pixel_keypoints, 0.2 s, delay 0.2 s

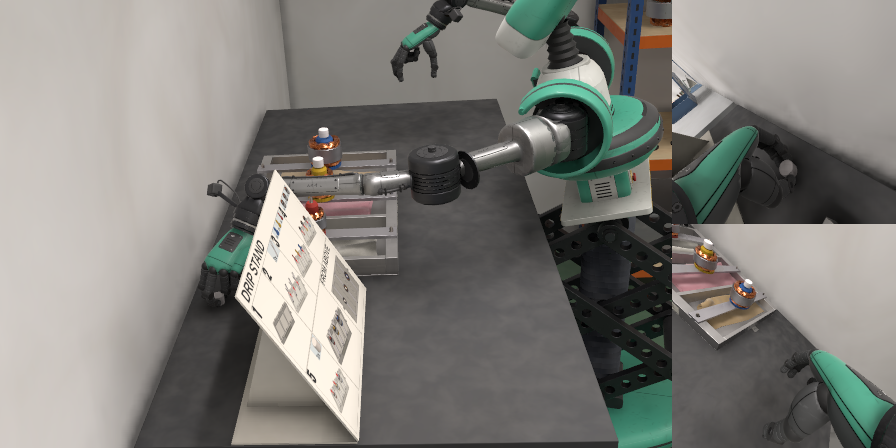R 216 -399 2148, 7 88 47, -99 11 -6, 74, tips 15 2 125, 24 91 126, 7 91 125, -10 40 66, -21 39 59. L -226 139 1563, -9 88 48, 52 -37 77, 16, tips 16 -33 123, 23 -64 125, 6 -63 124, -10 -41 58, -21 -40 53. Base. Camera 845, -7 -88 -46

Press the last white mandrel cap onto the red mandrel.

R578209500597273500561279500t500500500i500500500m500499500r500500500l500500500 L385525500387602496379609504t501486496i499509498m500506498r500499498l500500499 B500500500
